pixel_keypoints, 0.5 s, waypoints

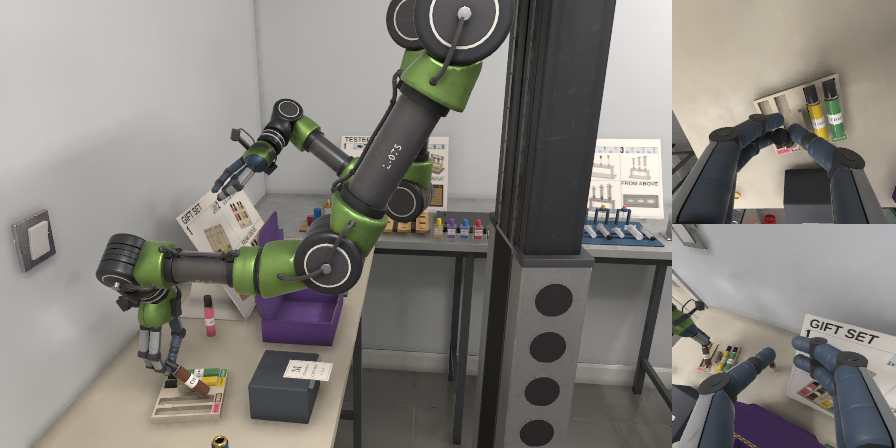R -258 -72 1258, -72 70 0, -31 -32 90, 18, tips 0 -18 146, 12 17 147, -12 17 147. L -315 257 1030, 2 96 29, 34 -28 90, 8, tips 0 13 145, 12 -8 145, -12 -15 146. Base. Camera 1531, -2 -94 -34

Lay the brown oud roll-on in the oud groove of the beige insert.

R424397500387456498385447502t500501500i500500500m500500500 L316651516326732512319741519t500496499i500500500m500507498 B500500500
